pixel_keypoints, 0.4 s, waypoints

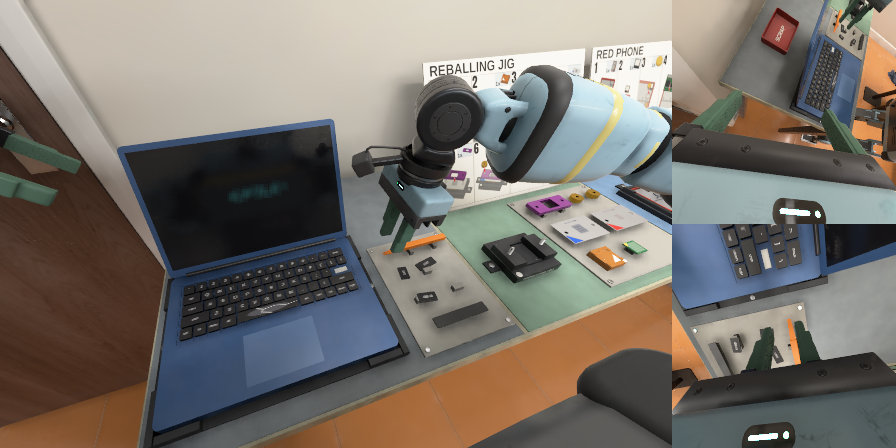R 96 22 450, -16 74 66, -32 -67 67, 30. L -375 -62 357, 67 36 65, 48 46 -75, 110. Base. Head -19 44. Camera 389, 0 -72 -69

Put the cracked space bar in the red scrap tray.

R544485441498587394489547397 L105349501 B500500500
